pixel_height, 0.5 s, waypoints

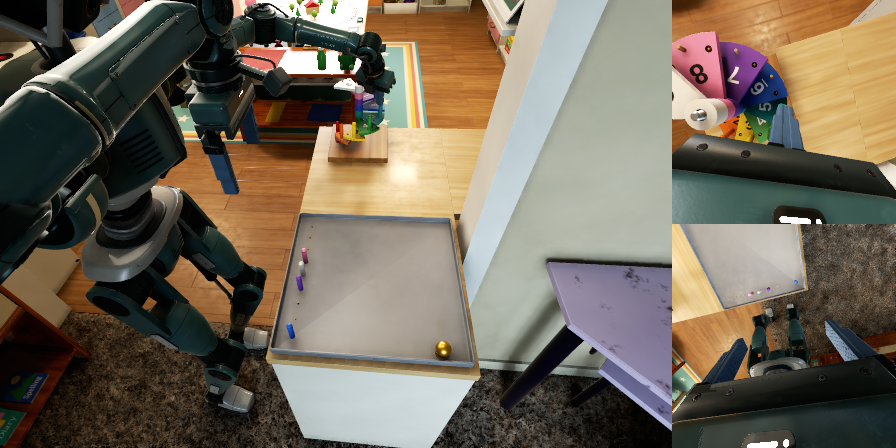R -157 332 443, 0 100 0, -10 0 -100, 110. L 117 601 1092, 21 93 31, 81 1 -58, 0. Base. Camera 801, -3 74 68, 100 4 0

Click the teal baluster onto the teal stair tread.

R241159469 L379105180500500500500 B500500500
